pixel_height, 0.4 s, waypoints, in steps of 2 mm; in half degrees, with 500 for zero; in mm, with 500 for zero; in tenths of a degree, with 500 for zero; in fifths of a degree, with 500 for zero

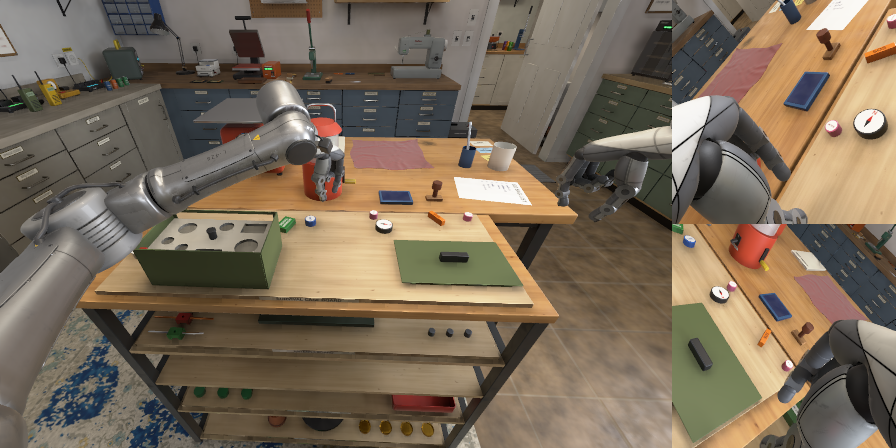R 414 258 403, 0 100 0, -44 0 90, 19, tips 15 26 134, 17 76 136, 7 47 80, -11 43 71. L -16 331 580, 1 100 1, -56 1 -83, 16, tips 15 -28 134, 16 -73 135, 7 -47 80, -11 -43 71. Base. Head 3 36. Camera 1301, 0 59 81, 100 0 0

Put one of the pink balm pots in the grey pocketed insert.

R579205521500500500501t500500500i500500500m500500500r500500500 L374200454499498500501t500500500i500500500m500500500r500500500 B500500500
